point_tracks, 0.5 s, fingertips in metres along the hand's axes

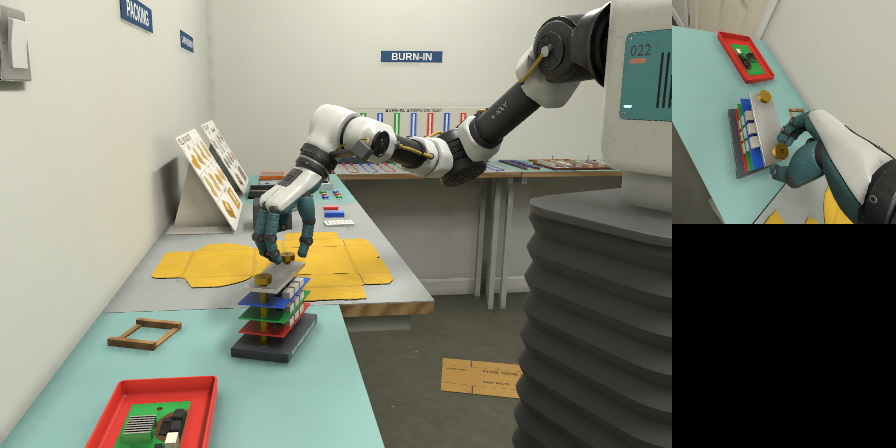R -78 46 957, 0 97 24, -82 14 -55, 36, tips 15 21 125, 24 72 125, 6 72 126, -10 40 64, -21 39 57. Base. Camera 1190, 0 -97 -22
0: (285.9, 179.0, 0.928)
1: (302.1, 248.4, 0.972)
2: (272.6, 254.0, 0.942)
3 thumb: (0.015, 0.021, 0.125)
4 index: (0.024, 0.072, 0.125)
5 middle: (0.006, 0.072, 0.126)
6 ring: (-0.010, 0.040, 0.064)
7 little: (-0.021, 0.039, 0.057)
base: (0.000, 0.000, 0.000)

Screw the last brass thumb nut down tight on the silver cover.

0: (284.3, 178.4, 0.931)
1: (288.9, 246.1, 0.985)
2: (282.9, 255.4, 0.931)
6 ring: (-0.010, 0.040, 0.066)
7 little: (-0.021, 0.039, 0.059)
